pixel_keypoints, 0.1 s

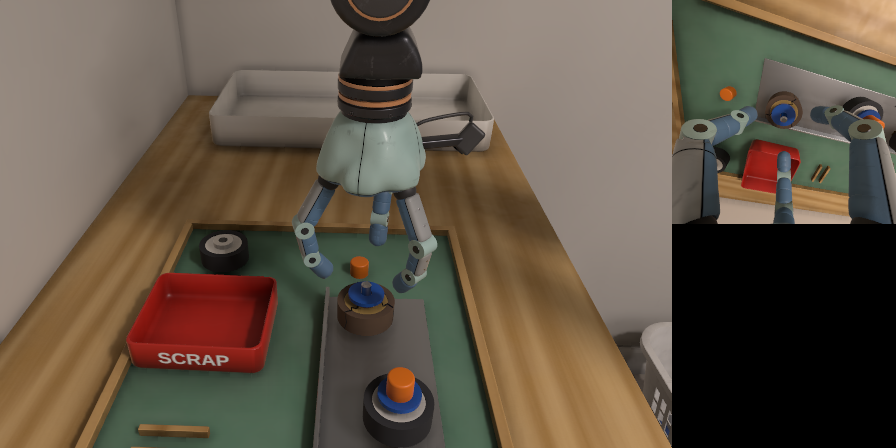R 31 32 533, 0 84 54, -28 52 -81, 69, tips 0 -43 147, 37 21 147, -37 21 147. Base. Camera 422, 1 -84 -54

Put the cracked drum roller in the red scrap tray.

R534387506540522501519596509t500500500i499500500m501500500
